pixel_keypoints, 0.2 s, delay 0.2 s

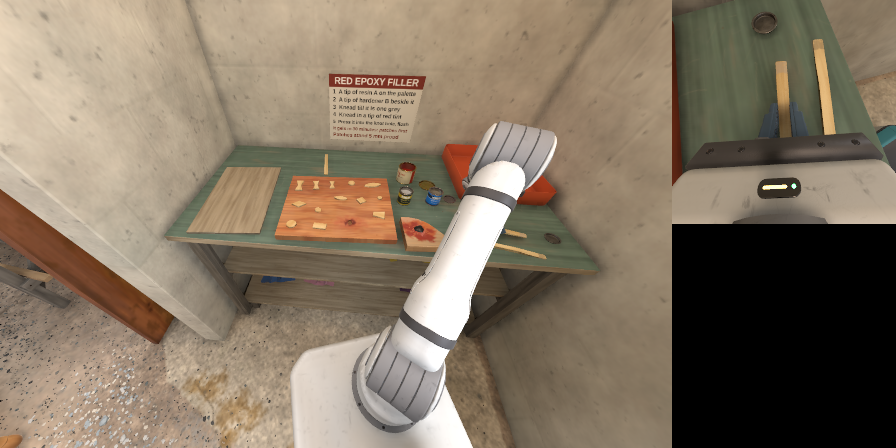R 590 15 801, 64 65 42, -28 70 -66, 15. Base. Camera 627, 0 -68 -73

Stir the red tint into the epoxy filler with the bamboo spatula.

R649434483654474483653481494 B500500500
